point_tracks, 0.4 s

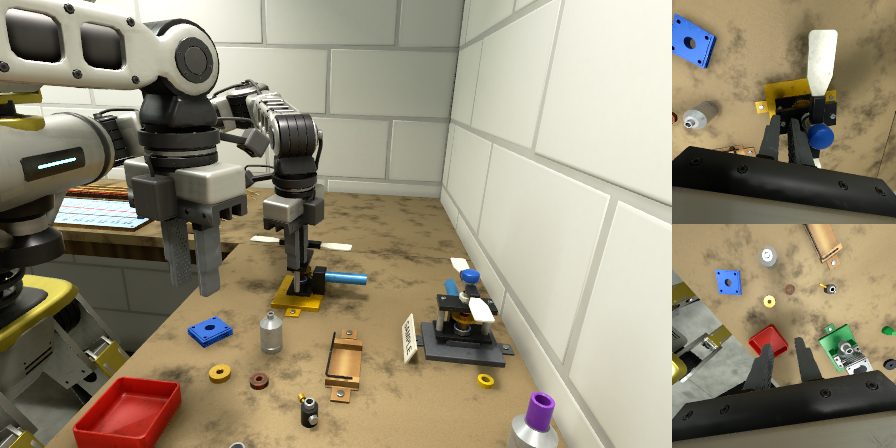R -147 56 397, -3 94 33, 89 18 -43, 29. L -66 59 649, -2 91 42, 45 -37 81, 12. Base. Camera 1210, 3 -94 -33
0: (182.0, 162.1, 0.357)
1: (177.4, 271.1, 0.407)
2: (211.9, 282.4, 0.386)
10: (294.2, 191.3, 0.598)
11: (301.0, 253.4, 0.662)
12: (291.0, 261.7, 0.636)
base: (0.000, 0.000, 0.000)

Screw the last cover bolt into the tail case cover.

0: (182.1, 162.3, 0.357)
1: (177.5, 271.2, 0.407)
2: (212.0, 282.6, 0.386)
10: (293.9, 191.1, 0.599)
11: (292.3, 253.2, 0.662)
12: (299.6, 261.7, 0.637)
